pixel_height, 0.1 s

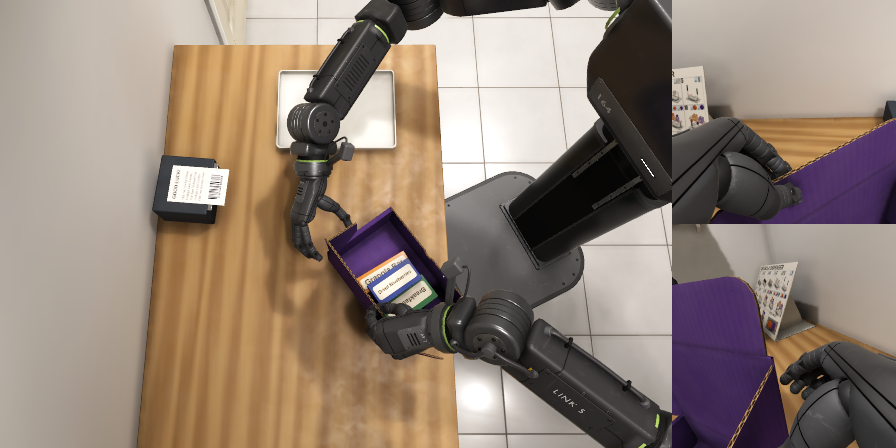R -9 878 210, 53 61 -58, -71 -5 -70, 65, tips 11 -1 104, 17 77 106, 3 77 105, -10 78 102, -23 79 90. L 62 784 81, -25 87 43, 87 1 50, 0, tips 13 -35 104, 16 -45 105, 2 -43 105, -10 -42 102, -24 -40 92. Base. Camera 1056, 0 96 26, 100 0 0

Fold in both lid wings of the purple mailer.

R332240178500500500499t501500500i500500500m500500500r500501500l500500500 L377308272500499500500t504467480i500517491m502512493r500503499l501501500 B500500500
